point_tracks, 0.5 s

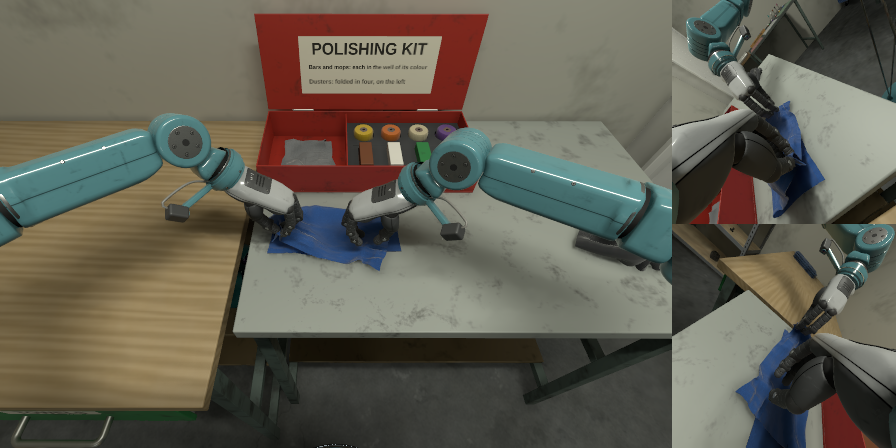R 59 26 591, 0 58 81, -99 -13 9, 17, tips 14 31 124, 22 63 126, 4 61 125. L -104 9 589, 0 56 83, -100 0 0, 0, tips 15 -43 122, 21 -56 125, 5 -55 124. Base. Head 0 52. Camera 1352, 0 -62 -78
0: (374.0, 193.6, 0.494)
1: (377.8, 238.8, 0.589)
2: (357.5, 236.0, 0.593)
3: (0.014, 0.031, 0.124)
4: (0.022, 0.063, 0.126)
5: (0.004, 0.061, 0.125)
10: (265.3, 184.5, 0.489)
11: (271.4, 228.2, 0.589)
12: (282.6, 228.2, 0.589)
13: (0.015, -0.043, 0.122)
14: (0.021, -0.056, 0.125)
15: (0.005, -0.055, 0.124)
base: (0.000, 0.000, 0.000)
head: (0.002, 0.902)

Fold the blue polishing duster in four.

0: (375.6, 198.5, 0.497)
1: (383.3, 245.5, 0.589)
2: (353.9, 240.0, 0.596)
3: (0.015, 0.022, 0.124)
4: (0.021, 0.071, 0.125)
5: (0.004, 0.071, 0.125)
10: (265.2, 184.5, 0.489)
11: (271.4, 228.2, 0.589)
12: (282.5, 228.2, 0.589)
13: (0.017, -0.054, 0.118)
14: (0.020, -0.046, 0.121)
15: (0.005, -0.053, 0.122)
